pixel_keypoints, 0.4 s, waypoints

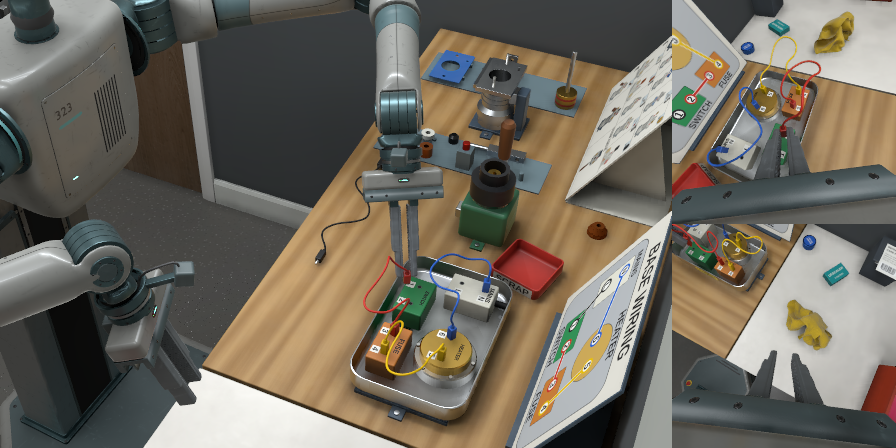R -202 220 1273, 31 70 64, -8 69 -72, 27. L 117 75 1563, 6 99 16, -100 6 -4, 11. Base. Camera 1245, 0 -73 -69

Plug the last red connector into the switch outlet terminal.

R313656500 L567475520566582506579580506 B500500500
